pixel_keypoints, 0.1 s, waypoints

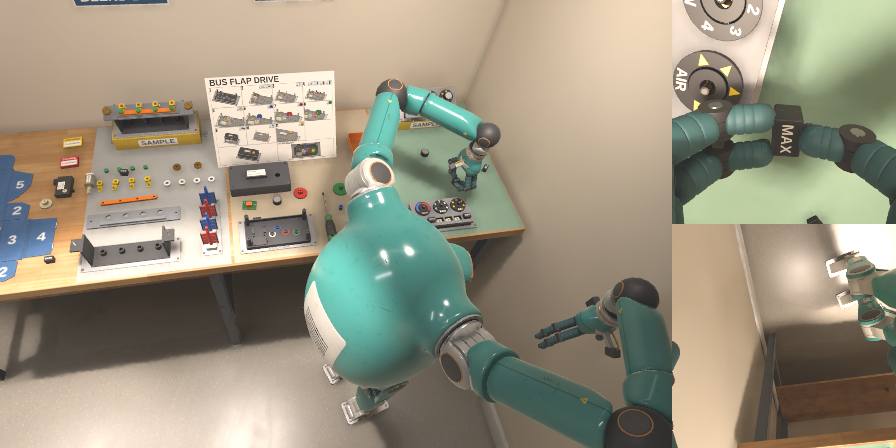R 554 268 1044, -8 55 83, -99 3 -12, 126, tips 0 -75 146, 12 74 147, -12 74 147. L 399 -139 1477, -15 49 86, -42 -82 40, 12, tips 0 16 129, 12 -13 130, -12 -13 130. Base. Camera 1217, 8 -55 -83

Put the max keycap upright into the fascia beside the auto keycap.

R762640499761665500704671500i500500500m500500500 L631414488615443488618450491t500496498i500503498m500503498 B500500500
